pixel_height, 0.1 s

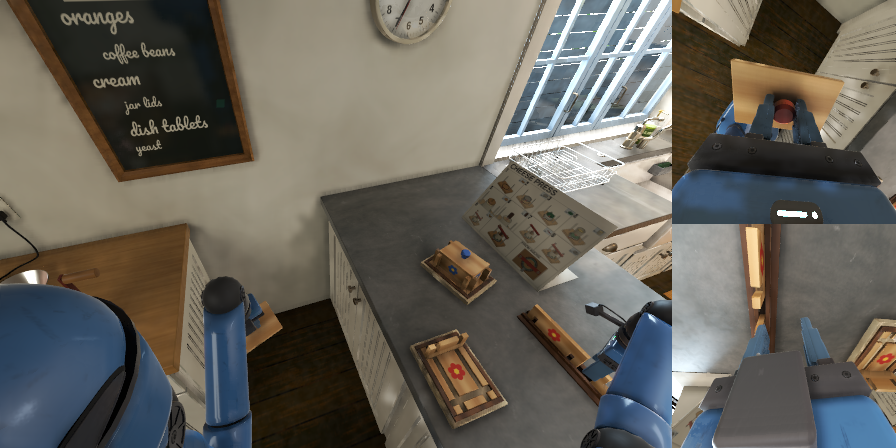R 642 722 277, -1 100 0, -82 -1 -57, 47. L -227 690 364, -3 97 22, 79 -11 60, 29. Base. Head 22 42. Camera 833, 0 67 74, 100 0 0

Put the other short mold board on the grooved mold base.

R618377110500516499501 L248326144500500500471 B500500500
